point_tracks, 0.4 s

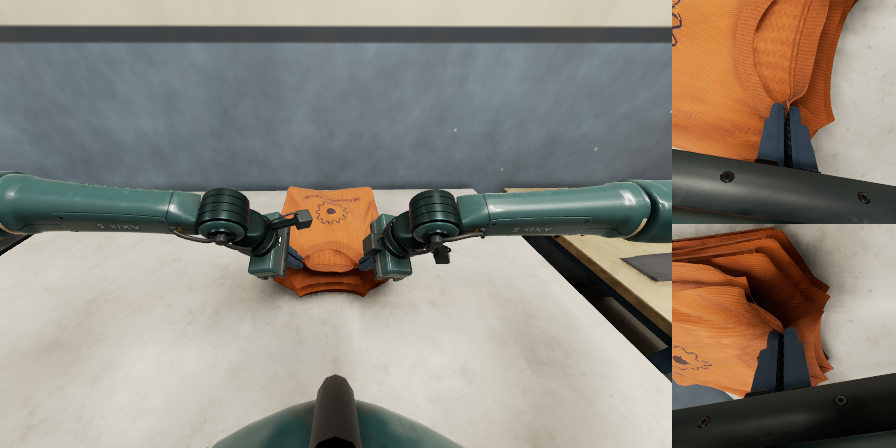R 63 86 484, -35 46 82, 2 87 -49, 3. L -85 82 485, 34 45 83, 1 88 -48, 3. Base. Head 0 38. Camera 1251, 0 -79 -61
0: (396.0, 240.9, 0.386)
1: (363.7, 257.8, 0.489)
2: (364.6, 268.0, 0.478)
10: (262.2, 239.3, 0.385)
11: (295.4, 265.9, 0.479)
12: (296.2, 255.8, 0.490)
base: (0.000, 0.000, 0.000)
head: (-0.002, 0.662)

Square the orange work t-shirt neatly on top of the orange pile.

0: (398.1, 259.8, 0.373)
1: (364.1, 262.3, 0.483)
2: (364.6, 271.7, 0.477)
10: (259.8, 258.9, 0.372)
11: (295.2, 271.3, 0.478)
12: (295.7, 259.8, 0.484)
